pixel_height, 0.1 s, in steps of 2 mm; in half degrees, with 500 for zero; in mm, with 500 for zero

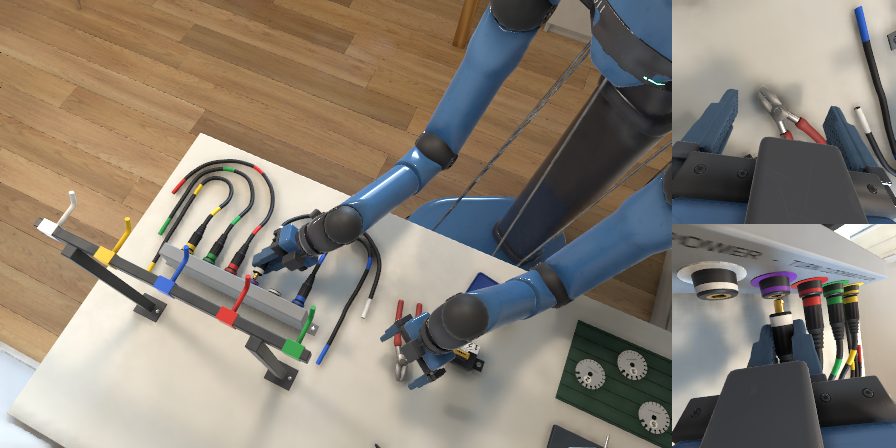R -171 1034 353, -79 60 -15, -61 -73 29, 21. L 120 1015 146, -37 91 -17, -49 -4 87, 94. Camera 1890, -1 92 40, 100 1 0

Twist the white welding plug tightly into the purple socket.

R262263428500500500479 L401358438
